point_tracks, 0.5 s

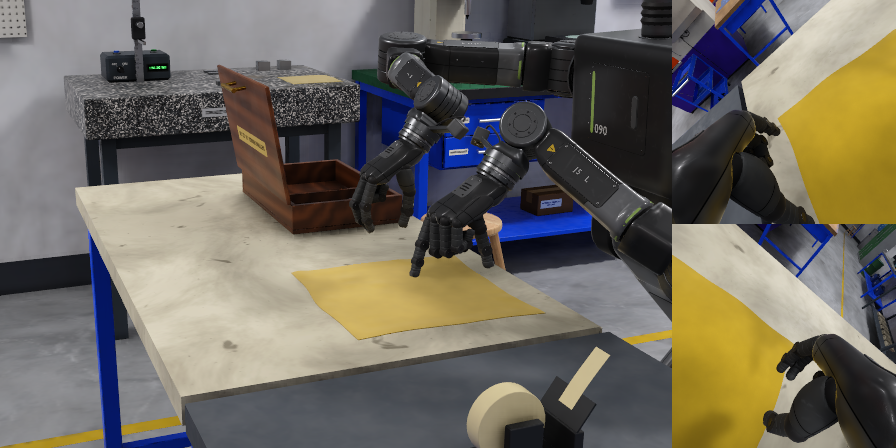R 84 -4 1601, 0 96 28, -94 10 -33, 47, tips 15 16 124, 24 78 126, 6 77 125, -10 40 66, -21 39 59. L 169 60 1382, 0 96 28, 94 -10 33, 72, tips 15 13 123, 15 -106 123, 6 -43 74, -10 -40 66, -21 -39 60. Base. Camera 535, 0 -96 -28
0: (385.9, 151.2, 1.567)
1: (402.8, 218.8, 1.612)
2: (366.5, 222.5, 1.589)
3: (0.015, 0.016, 0.124)
4: (0.024, 0.078, 0.126)
5: (0.006, 0.077, 0.125)
6: (-0.010, 0.040, 0.066)
7: (-0.021, 0.039, 0.059)
10: (453.7, 184.6, 1.348)
11: (478.6, 260.7, 1.398)
12: (422.1, 267.7, 1.367)
13: (0.015, 0.013, 0.123)
14: (0.015, -0.106, 0.123)
15: (0.006, -0.043, 0.074)
16: (-0.010, -0.040, 0.066)
17: (-0.021, -0.039, 0.060)
base: (0.000, 0.000, 0.000)

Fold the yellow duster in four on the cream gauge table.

0: (385.8, 151.2, 1.567)
1: (409.3, 218.1, 1.616)
2: (359.7, 223.3, 1.585)
3: (0.015, -0.012, 0.122)
4: (0.016, 0.105, 0.124)
5: (0.006, 0.044, 0.077)
7: (-0.022, 0.040, 0.059)
10: (453.6, 184.5, 1.349)
11: (478.6, 260.6, 1.398)
12: (422.2, 267.7, 1.367)
13: (0.015, 0.012, 0.123)
14: (0.015, -0.106, 0.124)
16: (-0.010, -0.040, 0.065)
17: (-0.021, -0.040, 0.059)
